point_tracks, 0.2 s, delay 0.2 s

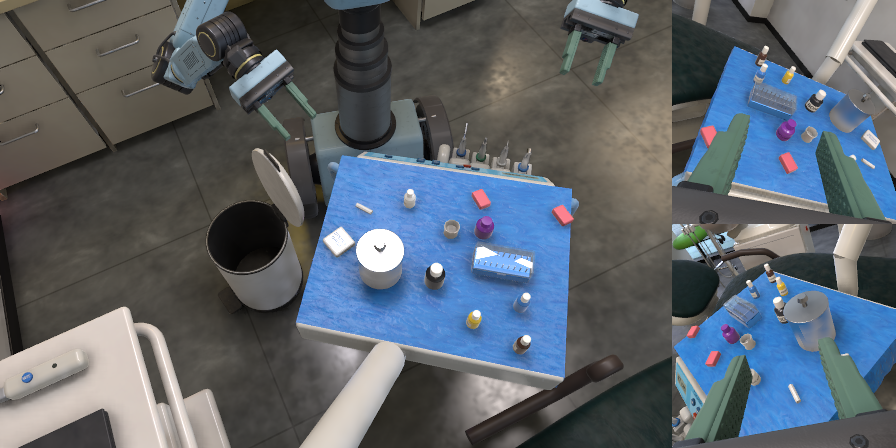R -70 -183 967, 66 75 -2, -75 65 -12, 51. L 438 -269 951, -32 95 -5, -95 -32 -2, 51. Camera 1743, -8 -47 -88
0: (252.8, 72.0, 0.969)
1: (311.1, 109.5, 0.972)
2: (281.3, 134.2, 0.963)
10: (601.6, 8.5, 0.956)
11: (562.6, 64.7, 0.950)
12: (600.3, 77.8, 0.952)

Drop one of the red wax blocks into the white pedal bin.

0: (307.7, 80.2, 0.956)
1: (359.3, 125.9, 0.991)
2: (328.8, 147.7, 0.980)
10: (590.2, 35.9, 0.955)
11: (559.4, 102.2, 0.971)
12: (598.0, 106.4, 0.973)
